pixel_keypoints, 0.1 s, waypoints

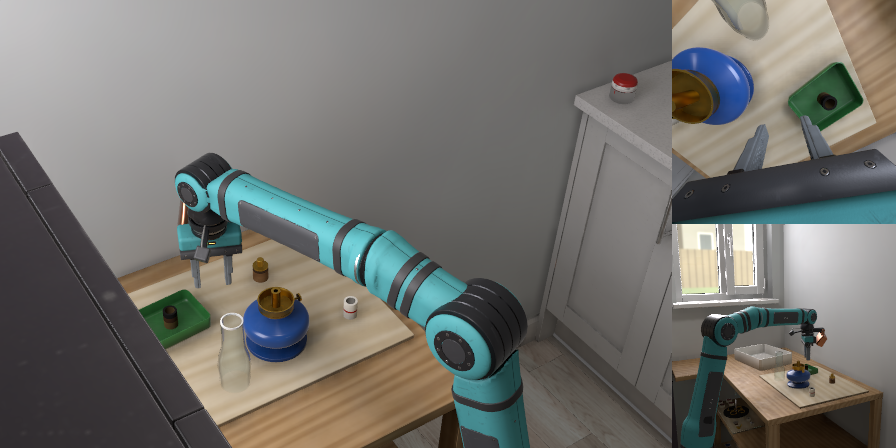R -230 102 1840, -3 77 63, -98 11 -17, 46. Camera 1374, 2 -77 -63

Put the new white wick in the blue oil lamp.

R397497499417568498382574498
